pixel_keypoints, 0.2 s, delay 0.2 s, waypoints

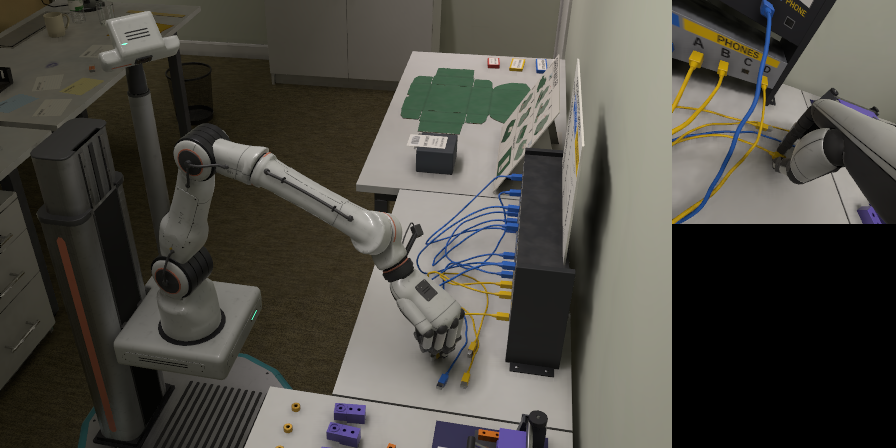R 216 262 1624, 9 81 57, 74 33 -59, 0, tips 21 51 177, 23 79 178, 9 62 91, -14 59 81, -31 59 73. Base. Camera 1144, -3 -83 -55

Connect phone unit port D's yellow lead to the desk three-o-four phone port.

R597606488593669488602673489t502517495i502484494m500501497r499502499l500501499 B500500500
